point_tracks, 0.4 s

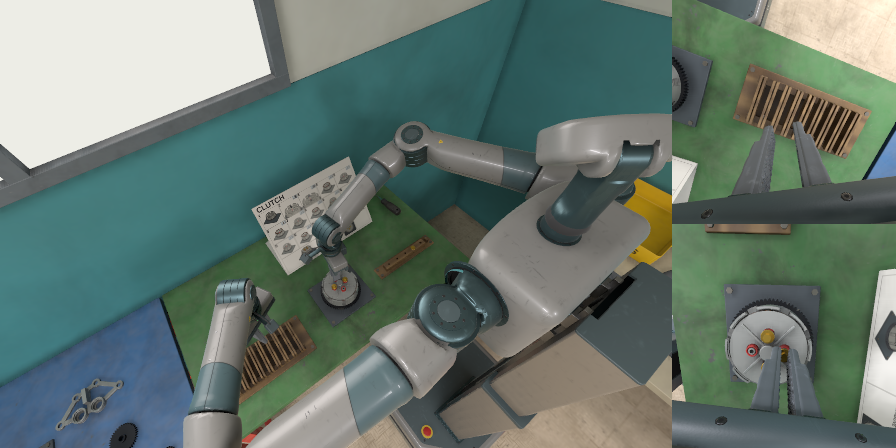R -3 174 1059, 8 60 79, -46 -69 56, 9. L -197 309 875, 7 60 80, -44 74 -51, 25. Base. Camera 1065, -8 -60 -80
0: (331.2, 255.6, 0.964)
1: (336.1, 277.1, 1.051)
2: (332.3, 270.6, 1.067)
10: (253.2, 317.3, 0.779)
11: (260.8, 339.7, 0.863)
12: (269.5, 325.1, 0.886)
base: (0.000, 0.000, 0.000)

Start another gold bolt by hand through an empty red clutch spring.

0: (331.1, 256.6, 0.969)
1: (335.4, 276.9, 1.059)
2: (332.8, 272.4, 1.070)
10: (253.3, 317.2, 0.779)
11: (260.9, 339.6, 0.863)
12: (269.6, 325.0, 0.886)
